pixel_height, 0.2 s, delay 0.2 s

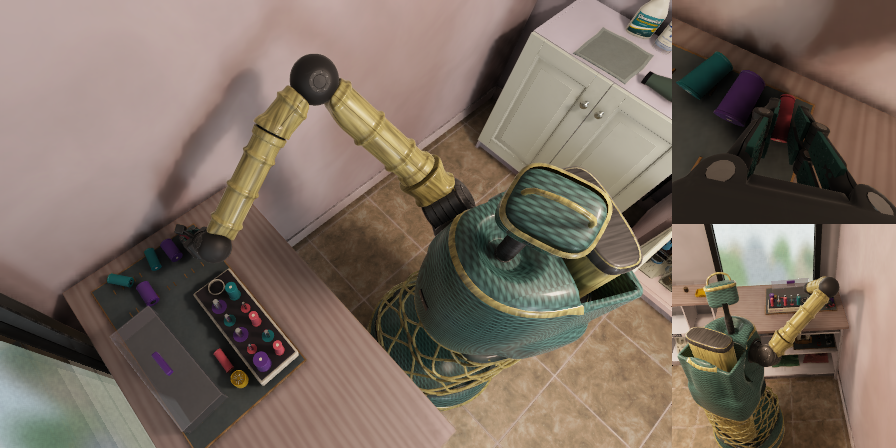R -399 1169 560, -52 74 43, 65 1 76, 22. Base. Camera 1212, 3 88 47, 100 -3 0

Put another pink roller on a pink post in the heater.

R191240068492504497492 B500500500
